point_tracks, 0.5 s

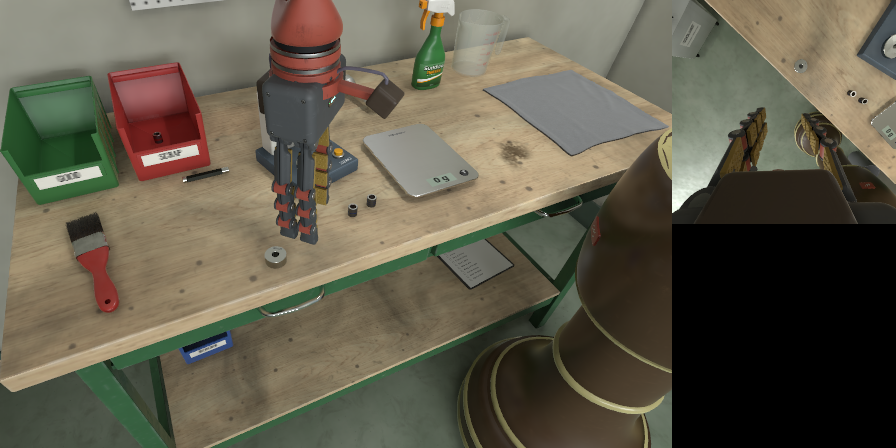R -31 -20 522, -2 71 71, 35 -66 67, 58. Camera 555, 3 -70 -71
0: (306.8, 120.9, 0.437)
1: (296.5, 227.5, 0.497)
2: (321.1, 187.4, 0.548)

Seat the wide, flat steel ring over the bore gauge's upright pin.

0: (265.7, 150.3, 0.547)
1: (260.6, 234.6, 0.606)
2: (283.9, 200.6, 0.658)
